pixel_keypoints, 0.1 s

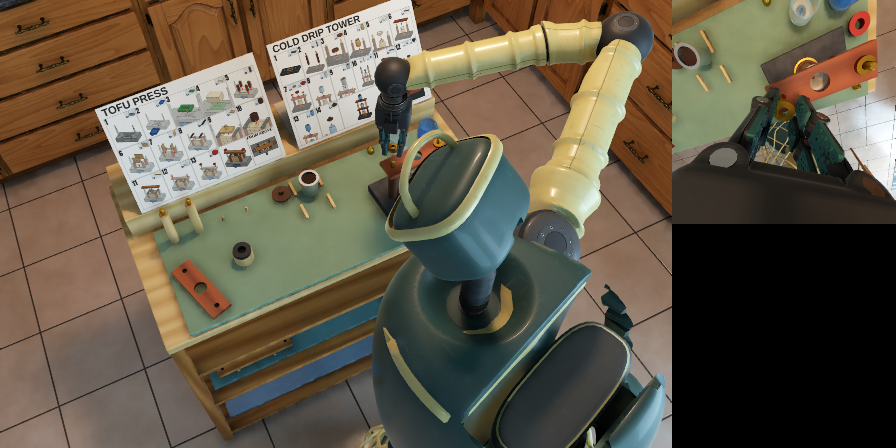R 142 -198 1771, 6 55 83, 98 13 -16, 23. Base. Camera 1627, -6 -55 -83

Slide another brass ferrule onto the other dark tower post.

R556339506548386505562388506 B500500500
